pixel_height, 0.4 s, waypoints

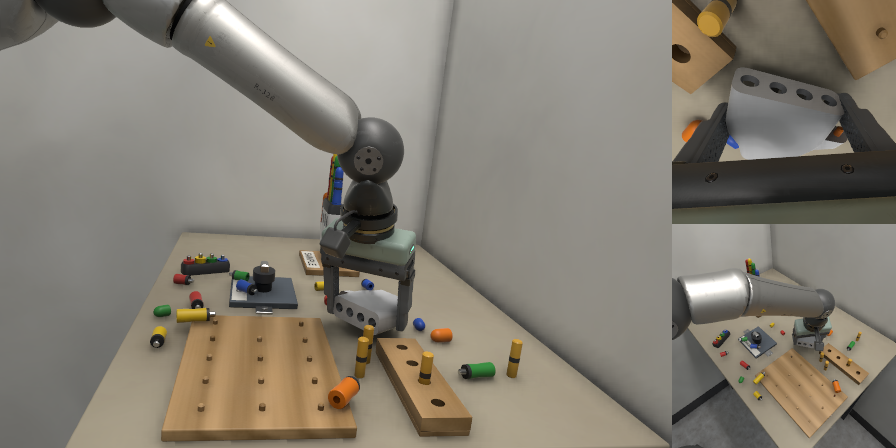R 66 248 640, 10 97 24, -92 0 39, 88. Base. Camera 281, 2 20 98, 100 -10 0

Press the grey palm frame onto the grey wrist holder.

R360297046500546500490 B500500500
